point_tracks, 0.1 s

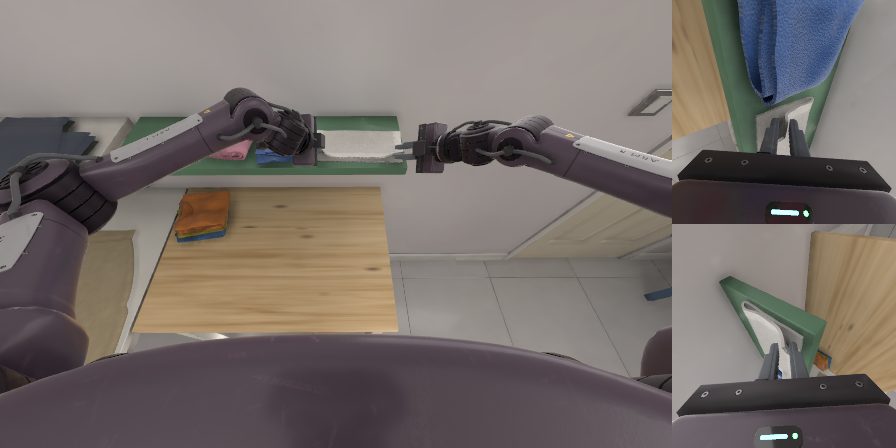R 173 -193 661, -54 -17 82, -1 98 20, 14. L -51 -212 671, 23 -19 96, 0 -98 -19, 14. Base. Head 0 58. Camera 844, 0 -53 -85
0: (439.3, 147.3, 0.563)
1: (399.9, 144.4, 0.658)
2: (399.1, 157.6, 0.665)
10: (300.2, 139.1, 0.557)
11: (316.1, 138.7, 0.668)
12: (316.3, 151.6, 0.675)
base: (0.000, 0.000, 0.000)
head: (-0.001, 1.013)

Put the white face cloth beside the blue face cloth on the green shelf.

0: (439.4, 147.3, 0.562)
1: (399.9, 144.4, 0.658)
2: (399.1, 157.6, 0.664)
10: (300.2, 138.9, 0.556)
11: (316.2, 138.6, 0.668)
12: (316.3, 151.6, 0.674)
